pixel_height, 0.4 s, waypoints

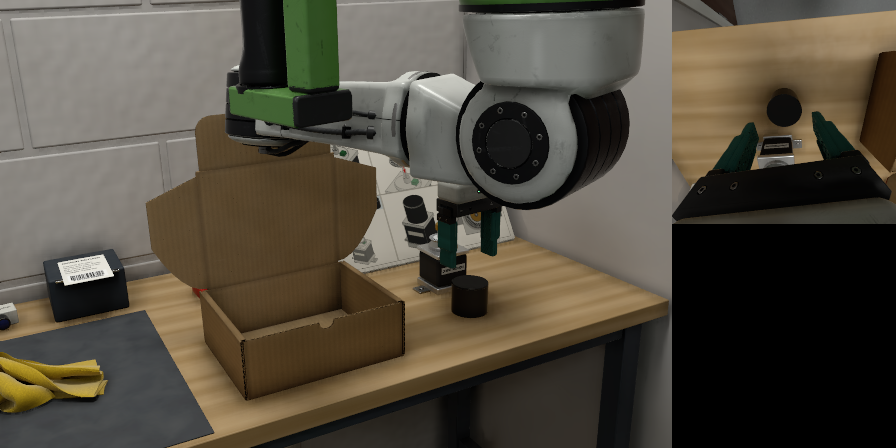R 196 392 1038, 0 100 0, -84 0 -54, 76. Base. Camera 489, -1 31 95, 100 4 0

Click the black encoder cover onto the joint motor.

R469291033500496500500 B500500500
